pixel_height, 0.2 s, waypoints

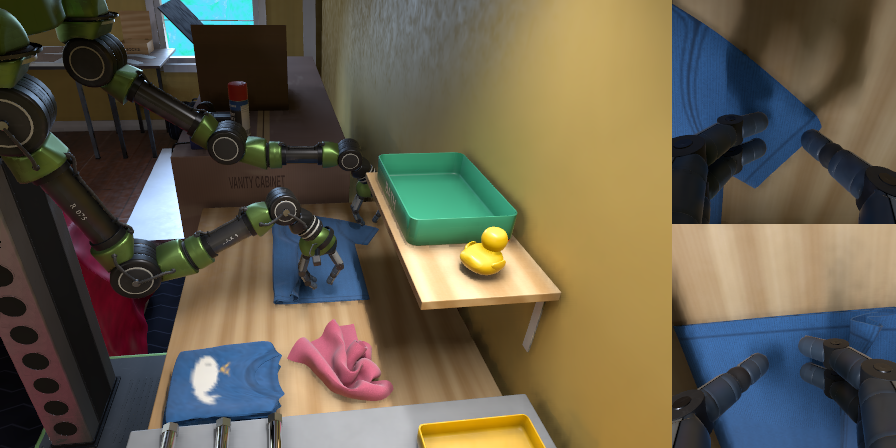R -20 722 924, 9 100 1, -99 9 -9, 23, tips 0 -21 145, 12 20 147, -12 20 146. L 120 733 1254, 0 100 1, 98 0 21, 26, tips 0 22 146, 12 -21 147, -12 -21 146. Base. Camera 776, 1 51 86, 100 -2 0

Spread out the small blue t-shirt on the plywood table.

R336279053500500502501t500499500i500500500m500500500 L368219039t500500500i500501500m500501500 B500500500
